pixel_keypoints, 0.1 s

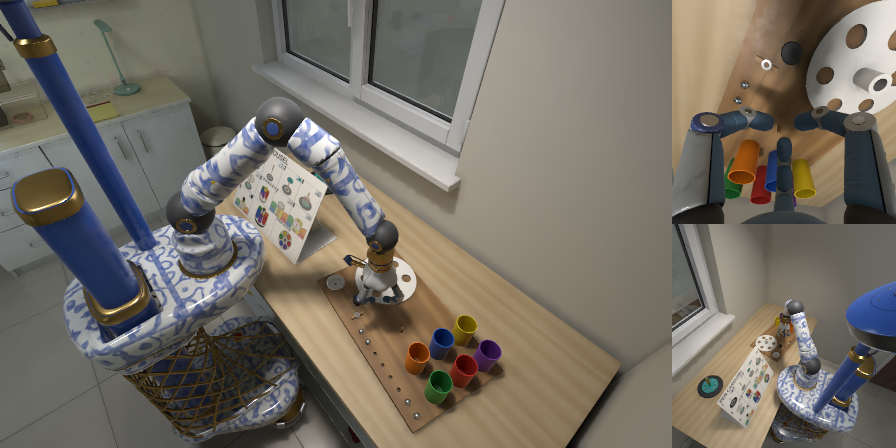R 117 203 963, 6 70 71, 85 -40 33, 25, tips 0 -21 132, 18 10 132, -18 11 132. Base. Camera 1675, 0 -71 -70

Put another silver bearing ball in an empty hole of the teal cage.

R546597453539641457550630456t500501500i499500500m500500500 B500500500
